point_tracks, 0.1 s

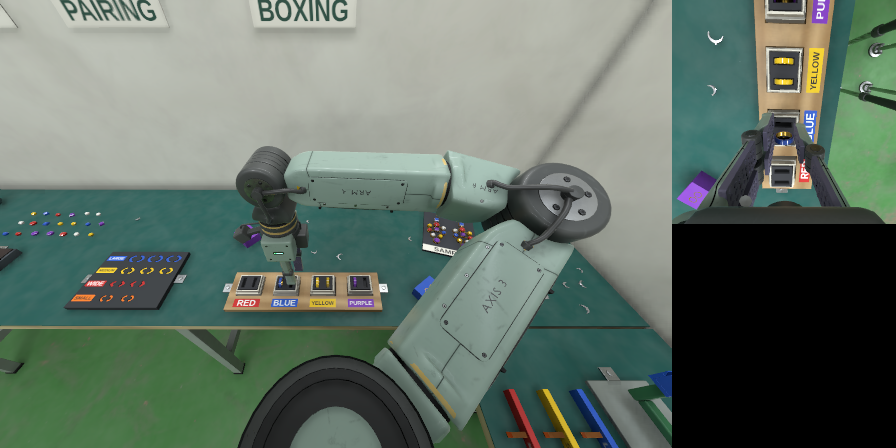R -99 106 500, 1 71 71, 2 71 -71, 23. Base. Head 0 45. Camera 506, 0 -71 -71
0: (281.4, 234.1, 0.416)
1: (291.9, 262.3, 0.516)
2: (289.5, 278.9, 0.485)
base: (0.000, 0.000, 0.000)
head: (-0.002, 0.785)

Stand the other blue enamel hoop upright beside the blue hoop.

0: (281.7, 234.6, 0.417)
1: (292.3, 262.9, 0.516)
2: (289.8, 278.7, 0.487)
